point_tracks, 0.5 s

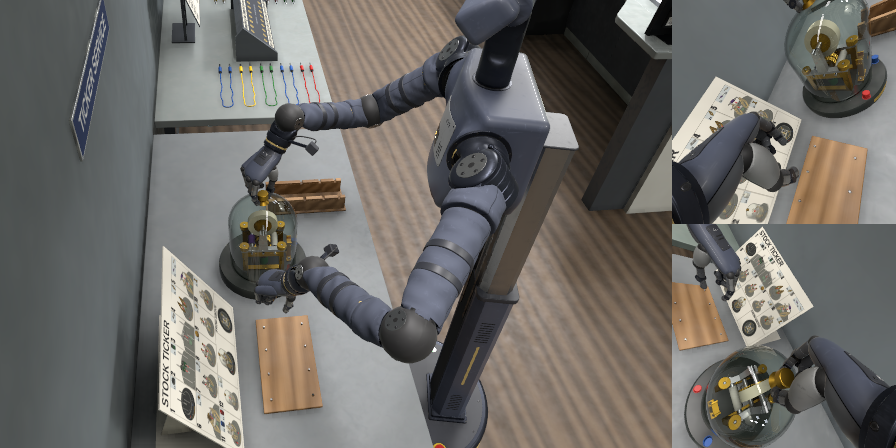R -192 -66 1543, -9 72 69, -68 46 -56, 13, tips 15 26 124, 16 62 125, 7 45 62, -10 43 56, -22 42 51. L -142 188 1422, -8 71 70, 83 44 -35, 23, tips 15 -20 124, 15 -73 126, 6 -44 74, -10 -40 66, -22 -39 59. Base. Camera 1311, 8 -71 -70
0: (260.9, 161.0, 1.460)
1: (265.6, 194.8, 1.553)
2: (256.1, 200.3, 1.534)
3: (0.015, 0.026, 0.124)
4: (0.016, 0.062, 0.125)
5: (0.007, 0.045, 0.062)
6: (-0.010, 0.043, 0.056)
7: (-0.022, 0.042, 0.051)
10: (276.2, 268.4, 1.339)
11: (282.9, 306.0, 1.415)
12: (268.5, 297.2, 1.430)
13: (0.015, -0.020, 0.124)
14: (0.015, -0.073, 0.126)
15: (0.006, -0.044, 0.074)
16: (-0.010, -0.040, 0.066)
17: (-0.022, -0.039, 0.059)
base: (0.000, 0.000, 0.000)

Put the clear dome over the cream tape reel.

0: (260.7, 161.2, 1.461)
1: (267.9, 193.5, 1.558)
2: (253.5, 202.0, 1.530)
3: (0.015, 0.016, 0.125)
4: (0.016, 0.078, 0.125)
5: (0.006, 0.044, 0.073)
6: (-0.010, 0.041, 0.062)
7: (-0.022, 0.040, 0.056)
10: (276.1, 268.4, 1.339)
11: (282.8, 306.0, 1.415)
12: (268.4, 297.2, 1.430)
13: (0.014, -0.020, 0.124)
14: (0.015, -0.073, 0.125)
17: (-0.021, -0.039, 0.059)
